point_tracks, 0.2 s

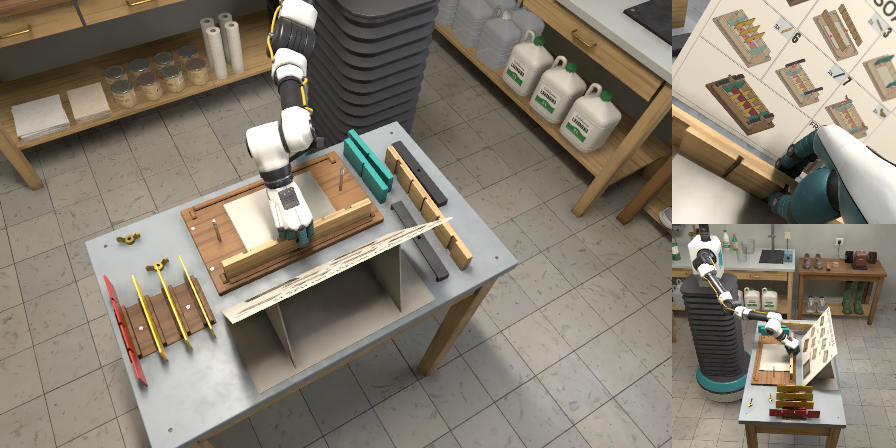R -78 24 1076, -1 58 81, 46 73 -52, 9, tips 15 33 124, 24 57 126, 6 58 125, -10 42 56, -22 41 51. Base. Camera 970, 4 -56 -83
0: (296.6, 199.9, 0.979)
1: (296.8, 228.8, 1.084)
2: (302.4, 238.6, 1.069)
3: (0.015, 0.033, 0.124)
4: (0.024, 0.057, 0.126)
5: (0.006, 0.058, 0.125)
6: (-0.010, 0.042, 0.056)
7: (-0.022, 0.041, 0.051)
base: (0.000, 0.000, 0.000)

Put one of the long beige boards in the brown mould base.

0: (296.6, 200.3, 0.981)
1: (297.6, 230.7, 1.083)
2: (301.4, 237.4, 1.073)
3: (0.017, 0.053, 0.117)
4: (0.022, 0.046, 0.122)
5: (0.006, 0.051, 0.122)
7: (-0.021, 0.041, 0.051)
